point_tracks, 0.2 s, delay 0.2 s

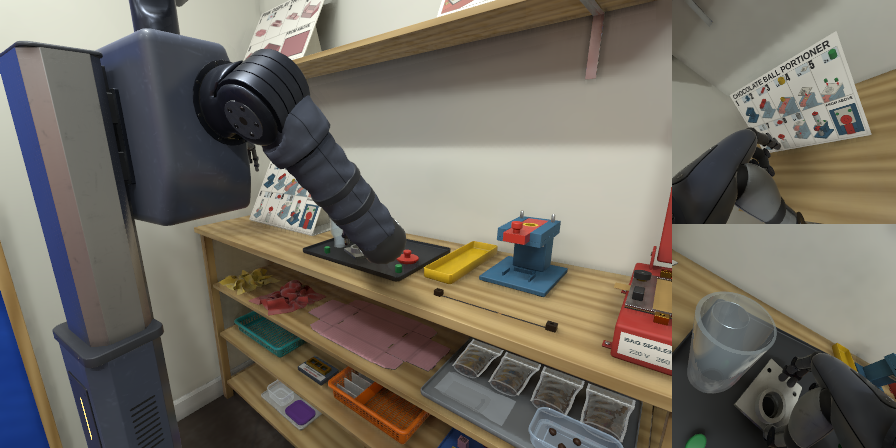R 66 42 1010, 4 97 25, 88 -15 45, 59, tips 15 10 125, 24 84 126, 6 84 125, -10 40 66, -21 39 59. L -298 -182 1154, 4 97 26, -31 26 -92, 72, tips 15 12 123, 15 -105 123, 6 -44 74, -10 -40 66, -21 -39 60. Base. Camera 348, -4 -97 -25
0: (356.3, 197.4, 0.980)
1: (345.7, 239.5, 0.993)
2: (368.3, 235.0, 1.028)
3: (0.015, 0.010, 0.125)
4: (0.024, 0.084, 0.126)
5: (0.006, 0.084, 0.125)
6: (-0.010, 0.040, 0.066)
7: (-0.021, 0.039, 0.059)
10: (243.2, 132.7, 1.123)
11: (239.5, 170.8, 1.112)
12: (254.3, 167.8, 1.196)
13: (0.015, 0.012, 0.123)
14: (0.015, -0.105, 0.123)
15: (0.006, -0.044, 0.074)
16: (-0.010, -0.040, 0.066)
17: (-0.021, -0.039, 0.060)
base: (0.000, 0.000, 0.000)

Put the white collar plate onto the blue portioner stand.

0: (356.6, 206.1, 0.986)
1: (348.0, 247.5, 1.001)
2: (366.8, 243.5, 1.031)
3: (0.015, 0.016, 0.125)
4: (0.024, 0.076, 0.126)
5: (0.006, 0.076, 0.125)
7: (-0.021, 0.039, 0.058)
10: (243.3, 132.7, 1.123)
11: (239.5, 170.8, 1.112)
12: (254.3, 167.8, 1.196)
13: (0.015, 0.013, 0.122)
15: (0.006, -0.044, 0.073)
